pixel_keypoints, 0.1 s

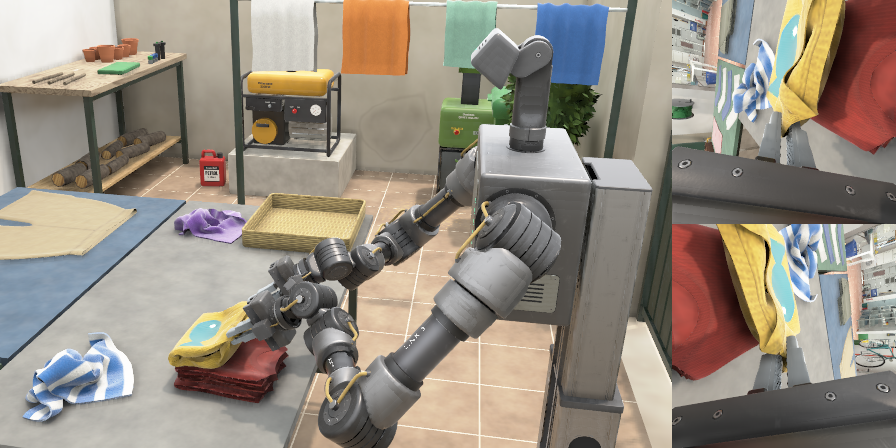R -183 178 1632, -85 48 20, -52 -83 -22, 8. L -210 233 1499, -80 39 46, 53 82 22, 8. Base. Camera 923, 1 -93 -37

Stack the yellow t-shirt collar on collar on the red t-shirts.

R469590503426631502422619503 L450648503408680502402669503
